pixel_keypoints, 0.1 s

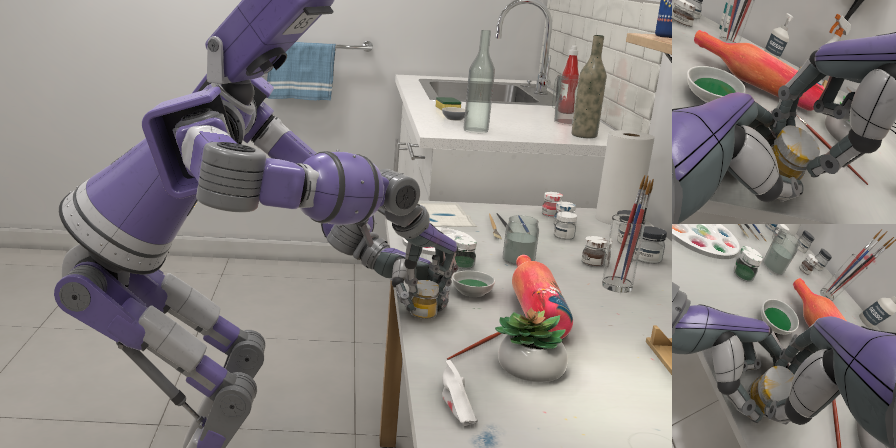R 167 113 1411, -5 95 32, 85 -13 51, 40, tips 15 18 124, 24 72 126, 6 72 126, -10 42 56. L 167 146 1422, 19 73 -66, -97 4 -24, 41, tips 15 -16 124, 24 -71 125, 6 -73 124, -10 -43 56. Camera 612, 4 -95 -32

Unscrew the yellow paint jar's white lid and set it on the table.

R595498500582595499596585501t501521496i499489498m500490497r500499501 L572544500577617501599615499t504459486i497518495m500521492r500500500
